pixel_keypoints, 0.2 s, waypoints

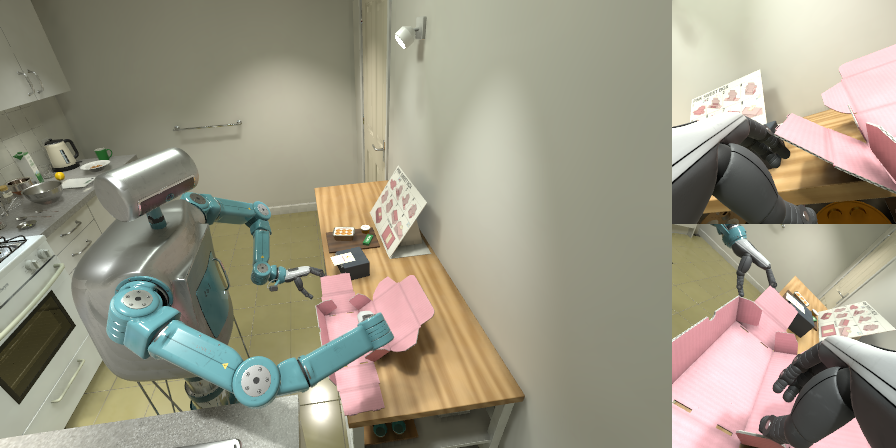R 89 339 974, 8 78 62, -3 -62 79, 28, tips 15 25 124, 22 68 125, 4 68 125. L -72 248 1269, 65 71 27, -69 70 -17, 60, tips 15 -10 125, 22 -84 125, 4 -84 125. Base. Camera 911, -6 -85 -52

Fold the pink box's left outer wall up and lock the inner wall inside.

R531647501534696496530670503t500500500i500500500m500501500 L459563500472608500489582501t500500500i500500500m500500500 B500500500
